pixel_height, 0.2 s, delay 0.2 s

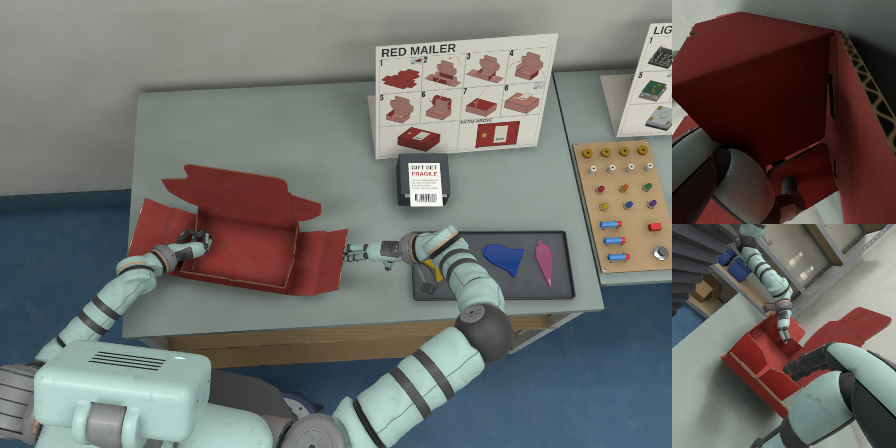R 75 1266 399, -29 95 5, -94 -30 17, 81, tips 13 -11 103, 17 87 105, 3 90 105. L -316 1350 507, 6 47 88, -100 -1 7, 0, tips 15 -30 91, 16 -41 91, 5 -38 52. Base. Camera 1395, 1 93 36, 100 -1 0

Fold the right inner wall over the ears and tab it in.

R366262120500500500499t500502501i500498500m500497500 L199228044500500500501t503477483i505520479m500500500 B500500500
